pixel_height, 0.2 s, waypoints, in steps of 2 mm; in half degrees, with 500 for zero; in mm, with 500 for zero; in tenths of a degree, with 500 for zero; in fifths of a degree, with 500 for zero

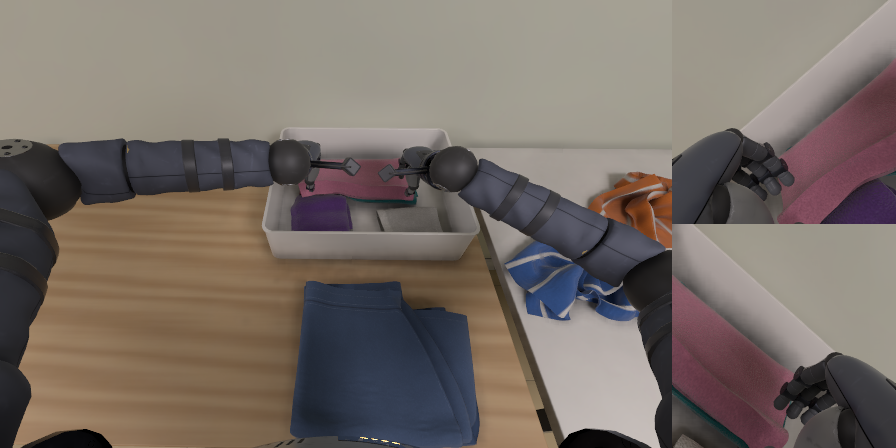R 166 498 501, 0 98 20, -8 -20 98, 33, tips 15 23 125, 21 71 125, 4 71 125, -12 72 122, -28 73 109. L -54 485 503, 0 98 21, -8 21 -98, 33, tips 15 -23 124, 21 -71 126, 4 -71 125, -13 -72 122, -27 -74 110. Base. Head 0 53. Camera 1395, 0 80 61, 100 0 0

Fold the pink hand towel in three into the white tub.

R405182448500500500501t500500500i500500500m500500500r500499500l500500500 L312177456500500500501t500500500m500500500r500501500l500500500 B500500500 E500501
